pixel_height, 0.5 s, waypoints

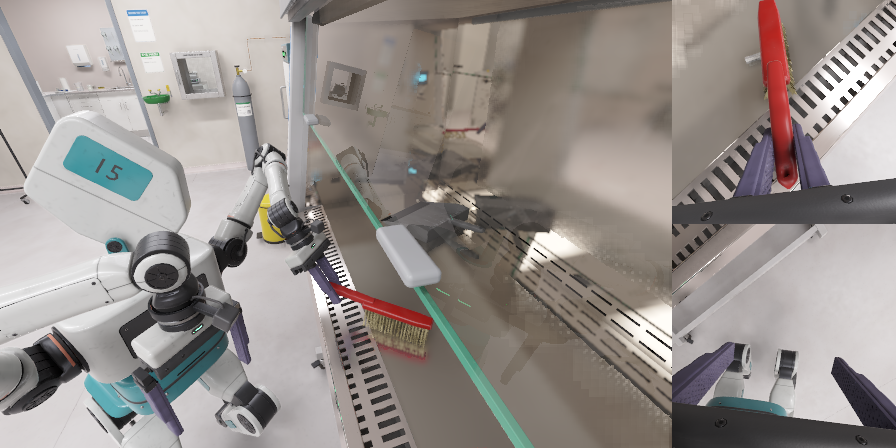R -227 482 316, 0 100 0, -53 0 -85, 128. L -20 568 621, 49 84 -24, -44 0 -90, 23. Camera 629, -2 49 87, 100 5 0

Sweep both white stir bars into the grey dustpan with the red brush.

R212386148 L351280055499502497477
